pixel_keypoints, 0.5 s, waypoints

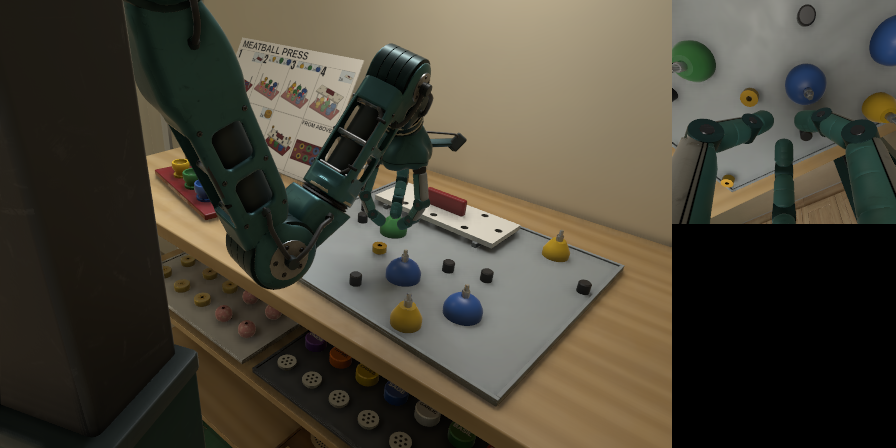R 91 -13 804, -4 88 47, -31 44 -85, 23, tips 0 -20 152, 17 10 152, -17 10 153. Base. Camera 468, 3 -88 -47

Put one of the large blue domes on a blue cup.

R579406481575504484567524479t500500500i500500500m500500500 B500500500
